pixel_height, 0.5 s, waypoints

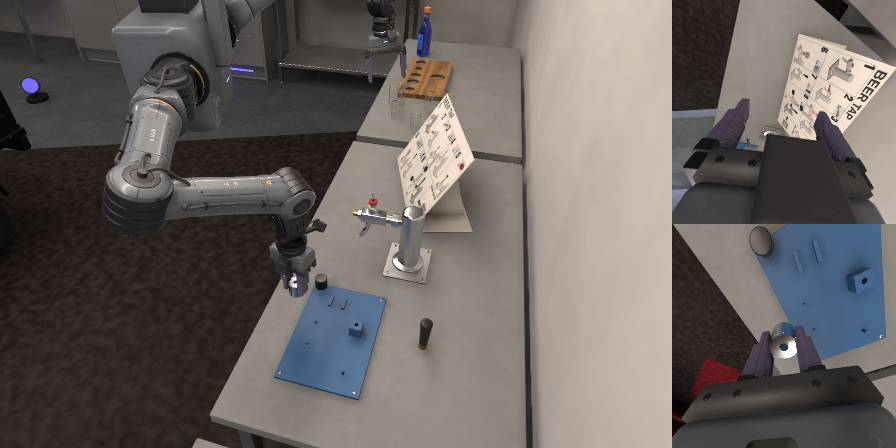R -104 822 749, 0 100 0, 85 0 -53, 33. L 155 590 1427, 11 99 -11, 99 -11 2, 94. Base. Camera 942, -1 64 76, 100 1 0

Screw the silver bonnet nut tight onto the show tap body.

R327240178501436500468 L386074353500500500500 B500500500
